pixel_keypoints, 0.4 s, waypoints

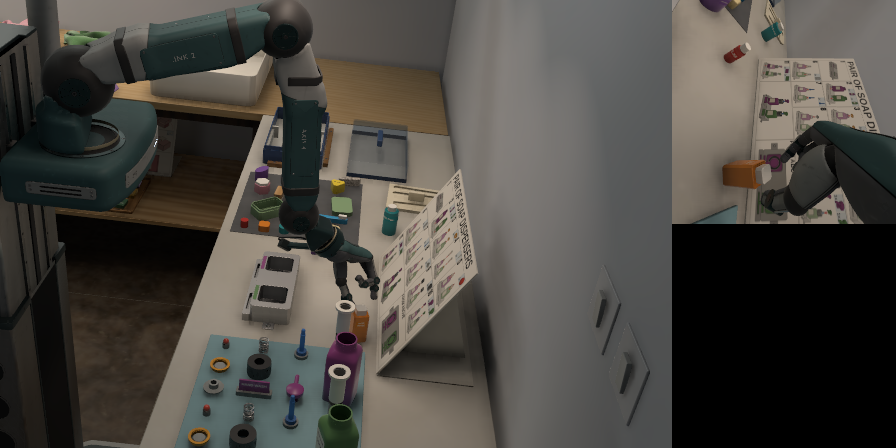R 53 150 1578, 22 96 16, 75 -28 60, 28, tips 15 17 125, 15 77 125, 6 44 74. Base. Camera 1026, 10 -86 -51

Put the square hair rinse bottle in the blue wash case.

R525526486516612504535606495t500502500i500498500m500500500 B500500500
